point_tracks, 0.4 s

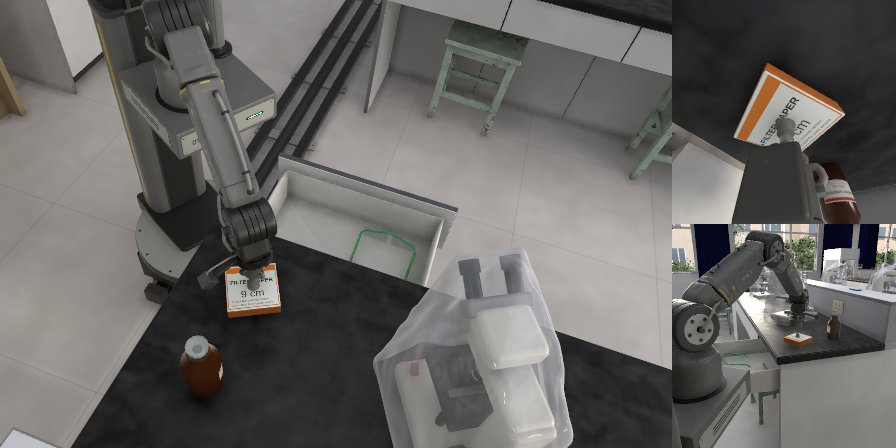R -161 120 1029, -9 62 78, 80 51 -31, 0. Camera 1094, 9 -62 -78
0: (250.4, 248.8, 0.935)
1: (248.6, 281.8, 1.032)
2: (256.3, 287.4, 1.025)

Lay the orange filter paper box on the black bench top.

0: (250.4, 249.5, 0.936)
1: (240.9, 276.8, 1.039)
2: (264.2, 293.6, 1.021)
